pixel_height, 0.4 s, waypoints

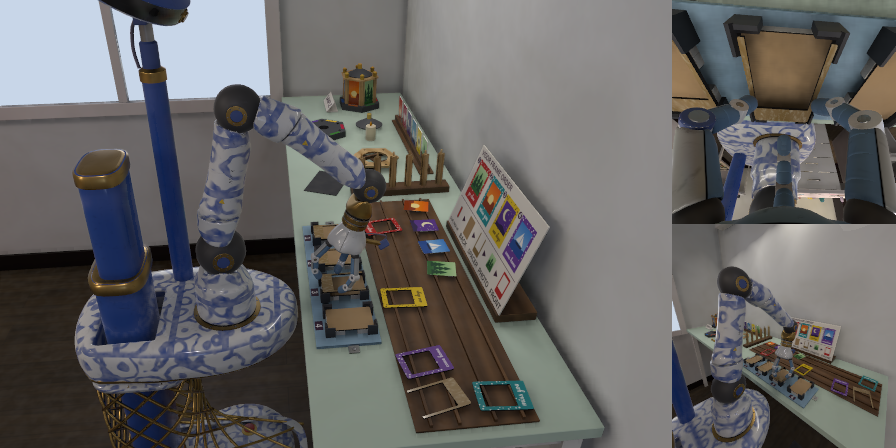R -10 841 1141, -33 94 -4, -32 -15 -94, 61, tips 0 -42 146, 33 24 146, -28 16 145. Base. Camera 895, 0 52 85, 100 0 0

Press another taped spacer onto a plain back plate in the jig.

R332280041500500500485t500507499i494492498m500500500 B500500500
